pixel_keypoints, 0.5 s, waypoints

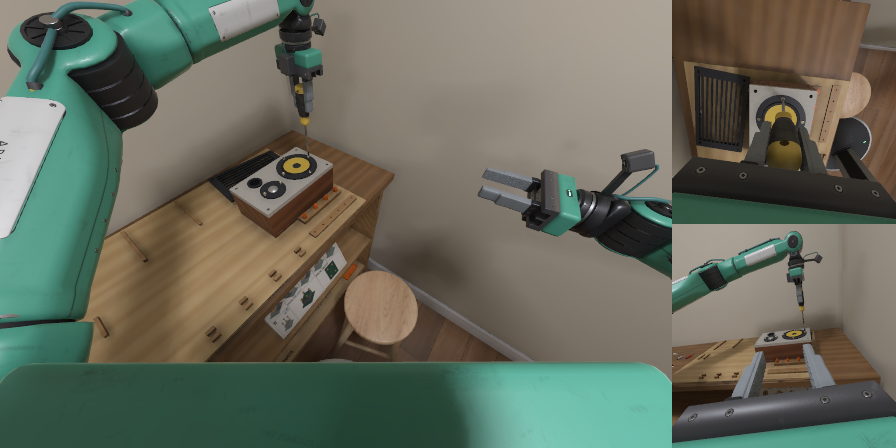R 281 -75 410, -87 -38 32, 50 -67 55, 48. L -86 -316 590, 0 63 78, 74 52 -42, 33. Base. Head 0 50. Camera 538, 0 -63 -77

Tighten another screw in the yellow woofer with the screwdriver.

R729473499649455499653423500 L460235503470319525463320479 B500500500
